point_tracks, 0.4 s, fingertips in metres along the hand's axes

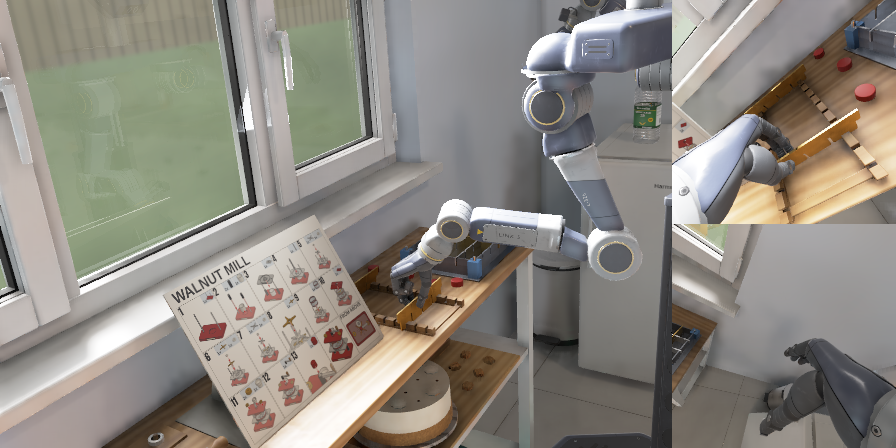R 606 -413 1848, 10 94 33, -65 -19 74, 96, tips 15 -12 123, 21 106 124, 4 106 125, -13 107 122, -28 104 102. L 175 171 1463, 11 94 33, 81 11 -57, 8, tips 15 -36 125, 24 -58 126, 6 -58 126, -10 -41 66, -22 -39 60. Base. Camera 706, -10 -94 -33
0: (552.0, 30.9, 1.809)
1: (570.7, 75.7, 1.805)
2: (533.8, 74.9, 1.891)
3 thumb: (0.015, -0.012, 0.123)
4 index: (0.021, 0.106, 0.124)
5 middle: (0.004, 0.106, 0.125)
6 ring: (-0.013, 0.107, 0.122)
7 little: (-0.028, 0.104, 0.102)
10: (410.3, 249.9, 1.424)
11: (419.5, 301.1, 1.455)
12: (408.5, 299.0, 1.471)
13 thumb: (0.015, -0.036, 0.125)
14 index: (0.024, -0.058, 0.126)
15 middle: (0.006, -0.058, 0.126)
16 ring: (-0.010, -0.041, 0.066)
17 little: (-0.022, -0.039, 0.060)
base: (0.000, 0.000, 0.000)

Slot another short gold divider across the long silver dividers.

0: (552.1, 30.9, 1.808)
1: (570.8, 75.7, 1.805)
2: (533.8, 74.8, 1.891)
10: (410.0, 250.0, 1.424)
11: (417.7, 301.0, 1.458)
12: (409.7, 299.4, 1.469)
13 thumb: (0.015, -0.041, 0.125)
14 index: (0.024, -0.052, 0.126)
15 middle: (0.006, -0.053, 0.126)
16 ring: (-0.010, -0.041, 0.067)
17 little: (-0.021, -0.039, 0.060)
